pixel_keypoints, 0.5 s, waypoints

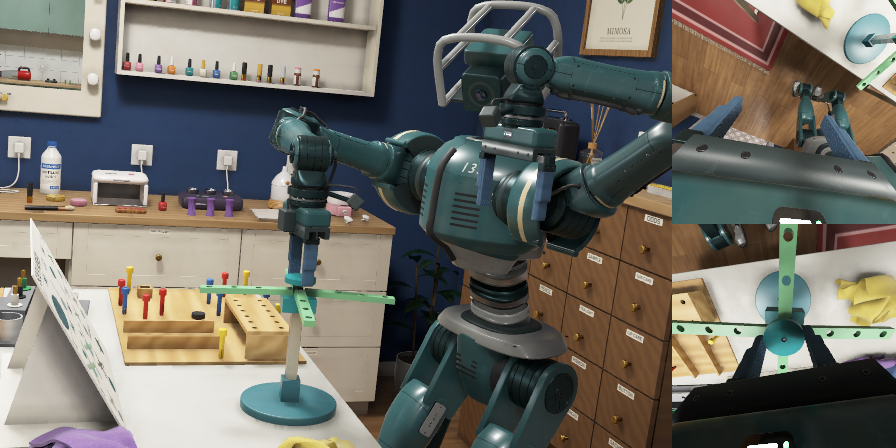R -60 87 1546, -9 98 16, 40 19 -90, 53. L 265 -29 1369, -10 98 17, -54 -20 82, 110. Base. Camera 603, 10 -98 -17

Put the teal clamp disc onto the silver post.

R470482501458577498470591504 L682352500 B500500500
